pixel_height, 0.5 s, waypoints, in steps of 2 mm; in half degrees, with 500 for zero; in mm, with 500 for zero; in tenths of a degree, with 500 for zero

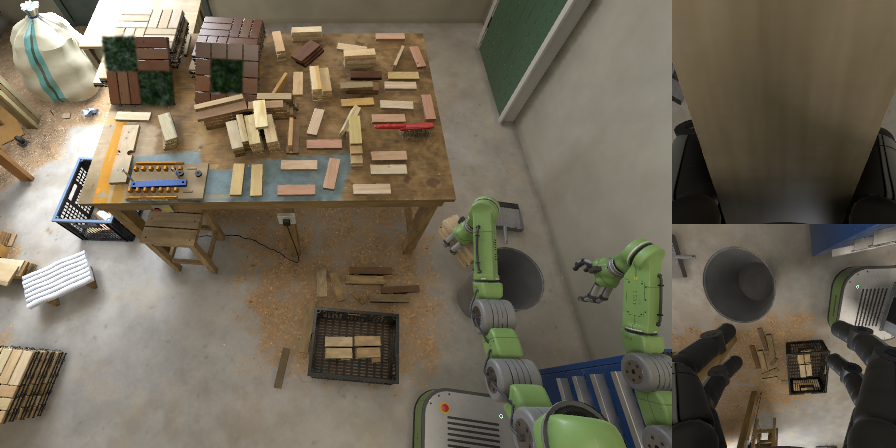R 855 1158 368, 0 100 0, -13 0 -99, 90, tips 18 -53 147, 18 53 147, -18 53 147, -18 -53 147. L 460 1191 521, 0 100 0, -88 0 -47, 43, tips 19 29 145, 18 -30 146, -18 -31 146, -18 29 146. Base. Camera 2091, 1 89 45, 100 -2 0

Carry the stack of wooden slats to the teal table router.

R584282466500500500501t500500500i500501500m500501500r500499500 L457244450500500500485t500472488i502537485m502538484r502464485 B498502501
